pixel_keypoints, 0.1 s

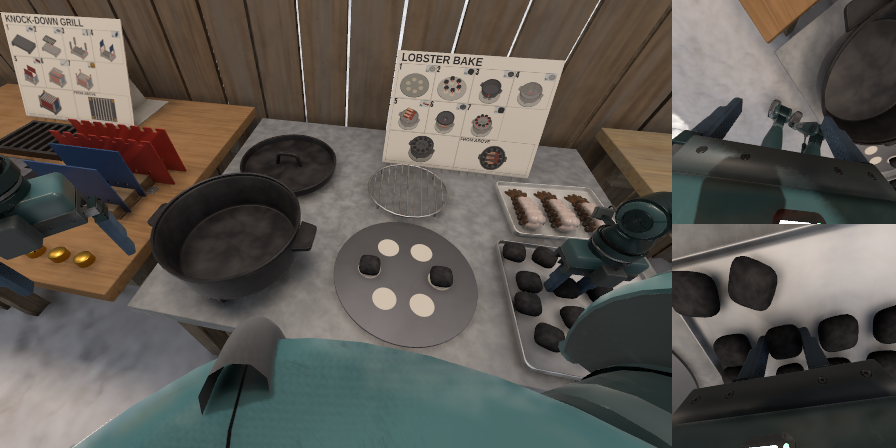R 461 126 564, 0 66 75, 99 11 -10, 43. L -348 54 376, 0 65 76, 85 -39 34, 110. Base. Camera 526, 0 -66 -75

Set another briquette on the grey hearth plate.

R774533482716585484744590486 B500500500
